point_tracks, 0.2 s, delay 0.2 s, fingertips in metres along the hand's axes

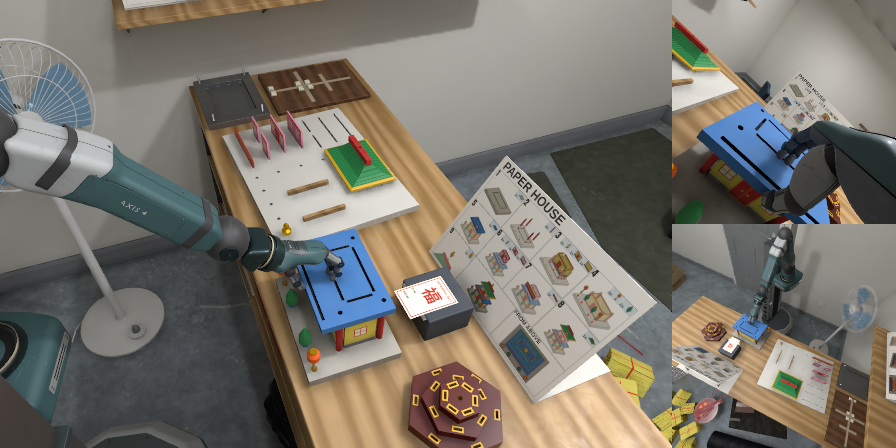R -41 108 966, 18 65 74, 93 -35 8, 47, tips 14 17 125, 24 77 125, 6 79 126. Base. Camera 928, 1 -70 -72
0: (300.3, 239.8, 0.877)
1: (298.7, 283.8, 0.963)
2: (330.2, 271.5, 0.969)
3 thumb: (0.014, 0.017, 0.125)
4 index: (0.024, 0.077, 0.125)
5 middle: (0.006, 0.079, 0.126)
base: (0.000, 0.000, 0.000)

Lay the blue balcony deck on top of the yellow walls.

0: (299.9, 244.4, 0.884)
1: (302.3, 286.2, 0.971)
2: (326.6, 276.7, 0.975)
3 thumb: (0.015, 0.028, 0.123)
4 index: (0.023, 0.071, 0.124)
5 middle: (0.006, 0.072, 0.124)
